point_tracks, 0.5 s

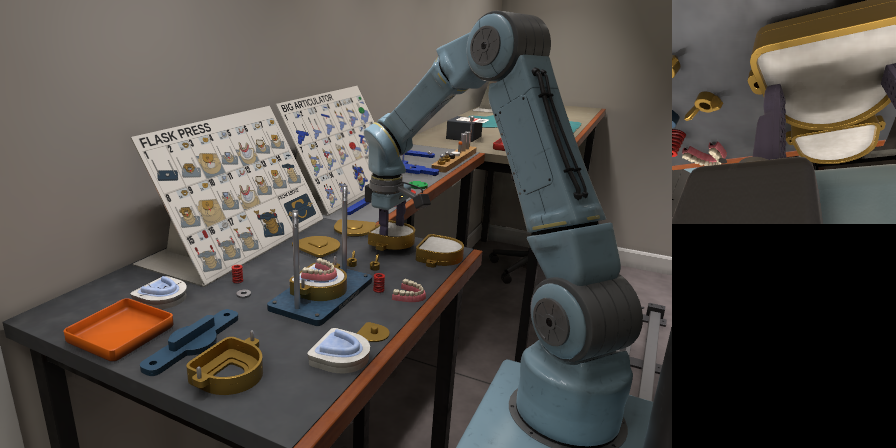R 103 12 1201, 0 94 35, 54 -29 79, 65. Camera 483, 0 -94 -35
0: (385.9, 173.6, 1.159)
1: (374.3, 235.1, 1.167)
2: (393.3, 222.9, 1.235)

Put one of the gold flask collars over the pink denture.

0: (389.1, 155.8, 1.037)
1: (375.4, 225.2, 1.043)
2: (397.9, 211.0, 1.115)
